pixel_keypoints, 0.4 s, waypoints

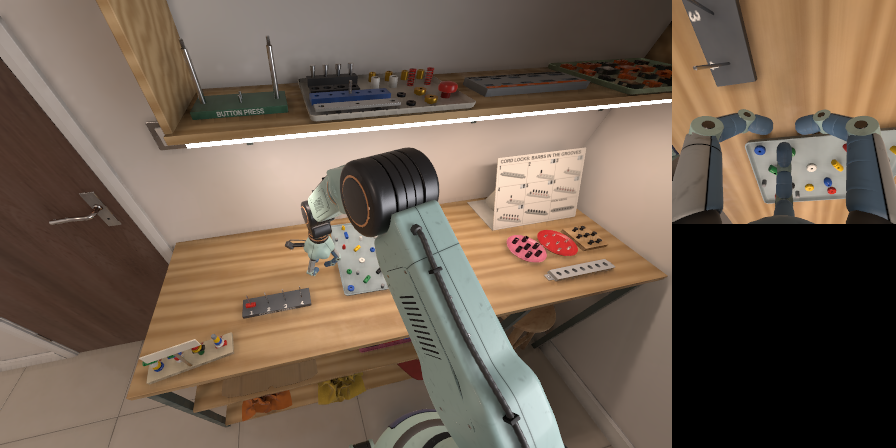R -55 142 838, -3 70 71, 44 -63 64, 28, tips 0 -22 132, 19 11 133, -19 11 133. Base. Camera 774, 0 -71 -71

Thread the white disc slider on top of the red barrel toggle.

R516513568516556556514536566t500500500i500500500m500500500 B500500500
